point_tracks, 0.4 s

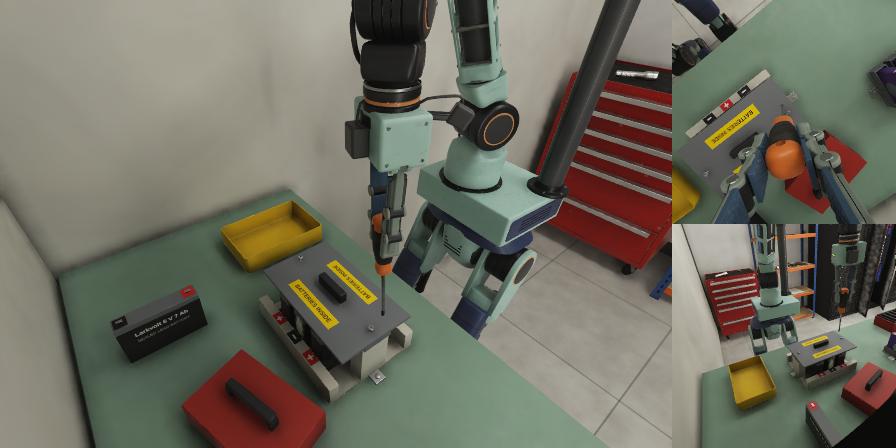R 68 14 522, 3 82 57, 25 55 -80, 31. Base. Camera 636, 0 -80 -61
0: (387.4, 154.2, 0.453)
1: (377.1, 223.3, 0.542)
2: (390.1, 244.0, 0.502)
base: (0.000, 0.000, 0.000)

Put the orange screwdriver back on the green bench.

0: (405.5, 134.5, 0.543)
1: (411.7, 205.9, 0.604)
2: (410.2, 211.4, 0.587)
